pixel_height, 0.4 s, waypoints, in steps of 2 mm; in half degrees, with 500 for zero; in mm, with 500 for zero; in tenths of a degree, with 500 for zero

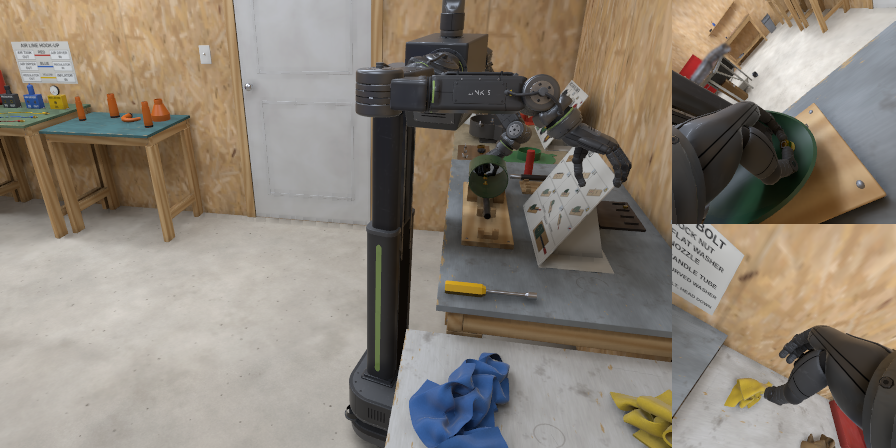R 489 343 876, 19 98 -9, 88 -21 -43, 45, tips 12 11 105, 18 67 105, 3 68 105, -11 68 102, -23 70 92. L 535 653 1722, 0 100 0, 99 0 -17, 3, tips 15 -27 91, 16 -48 92, 6 -38 52, -9 -36 47, -18 -35 42. Base. Camera 1595, -1 43 90, 100 3 0

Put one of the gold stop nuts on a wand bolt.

R599179626500500500499t500500500m500500500r500500500 L485177471500423500504t502503500i500498499m500500500r500501500l500500500
